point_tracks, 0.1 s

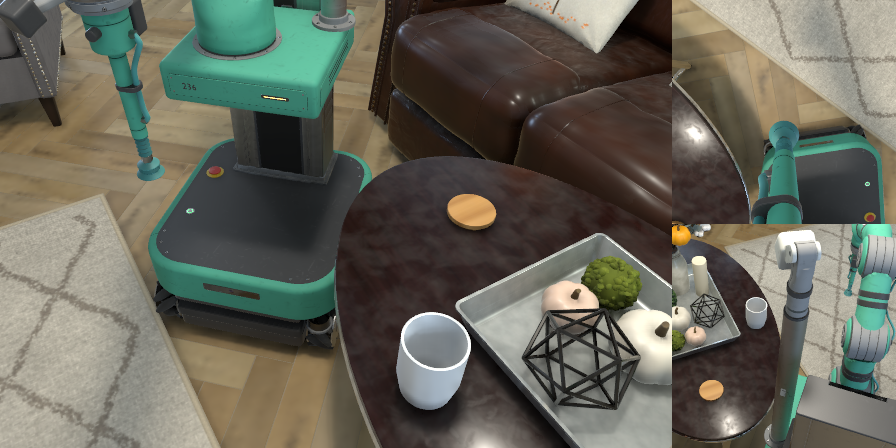R -223 -62 669, -1 72 69, -97 -17 16, 40. Camera 1231, 0 -72 -69
0: (124.3, 82.3, 0.586)
1: (173.0, 175.1, 0.664)
2: (127.4, 167.6, 0.674)

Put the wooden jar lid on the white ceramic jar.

0: (124.5, 82.0, 0.586)
1: (173.2, 174.8, 0.665)
2: (127.6, 167.3, 0.674)
